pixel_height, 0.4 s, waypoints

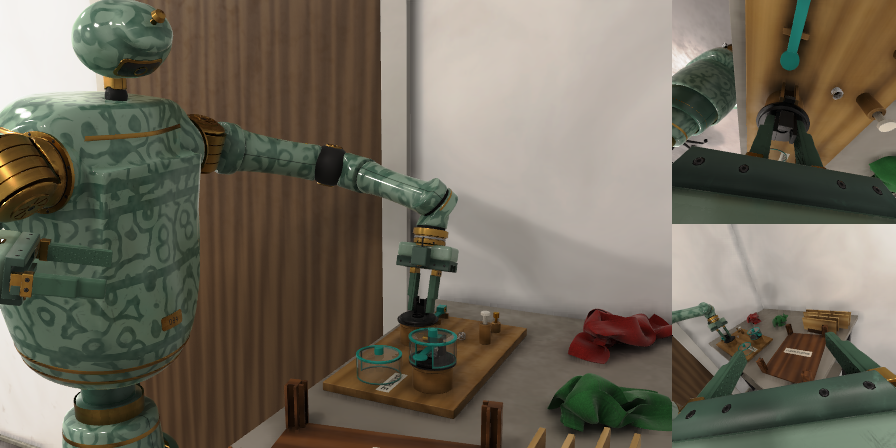R -280 225 830, 95 20 23, 23 4 -97, 110. L 158 459 1393, -16 95 -26, 87 0 -50, 27. Base. Camera 544, 0 20 98, 100 2 0

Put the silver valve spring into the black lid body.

R098271319 L420305084500500500517 B500500500
